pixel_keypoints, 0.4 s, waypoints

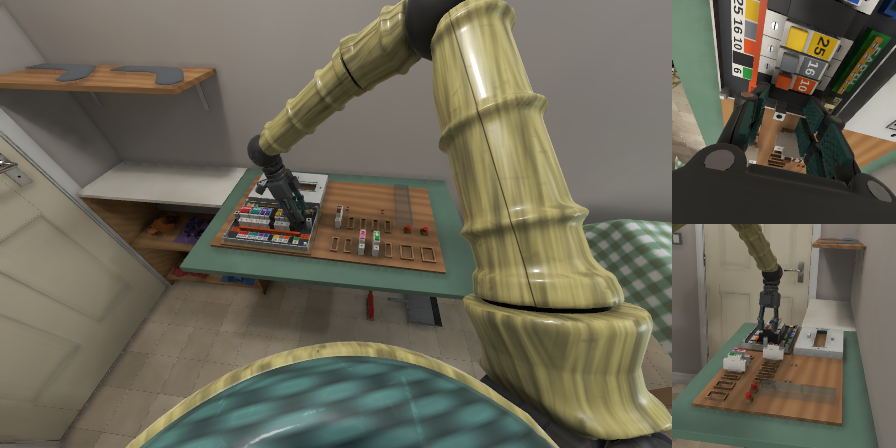R -133 -42 771, 28 69 67, 15 -72 68, 44. Base. Head -12 46. Camera 627, 0 -70 -72

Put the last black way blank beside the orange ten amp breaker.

R446445519459494522463478512 B500500500
